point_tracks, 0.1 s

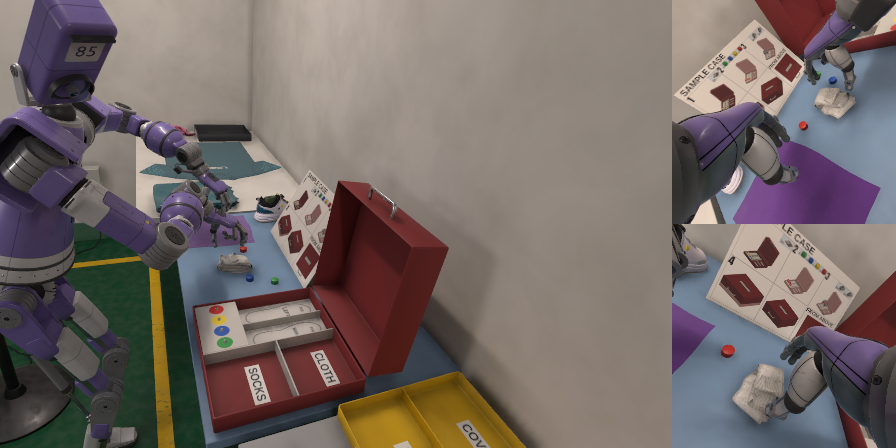R -363 63 1409, 0 89 46, 98 -9 19, 71, tips 15 4 124, 24 89 126, 6 90 125, -10 40 66. L -447 -54 1543, -10 89 44, -97 -18 14, 40, tips 15 -19 124, 23 -75 126, 6 -74 125, -10 -41 66. Base. Camera 806, 10 -89 -44
0: (223.7, 209.6, 1.354)
1: (214.2, 242.9, 1.400)
2: (241.6, 240.2, 1.417)
3: (0.015, 0.004, 0.124)
4: (0.024, 0.089, 0.126)
5: (0.006, 0.090, 0.125)
6: (-0.010, 0.040, 0.066)
10: (213.7, 178.2, 1.490)
11: (207.0, 207.2, 1.547)
12: (222.1, 210.0, 1.539)
13: (0.015, -0.019, 0.124)
14: (0.023, -0.075, 0.126)
15: (0.006, -0.074, 0.125)
16: (-0.010, -0.041, 0.066)
base: (0.000, 0.000, 0.000)

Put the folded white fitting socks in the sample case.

0: (223.3, 213.0, 1.358)
1: (213.1, 246.1, 1.405)
2: (242.0, 243.2, 1.423)
3: (0.015, 0.001, 0.124)
4: (0.024, 0.093, 0.126)
5: (0.006, 0.094, 0.125)
13: (0.015, -0.020, 0.124)
14: (0.024, -0.075, 0.125)
15: (0.007, -0.075, 0.125)
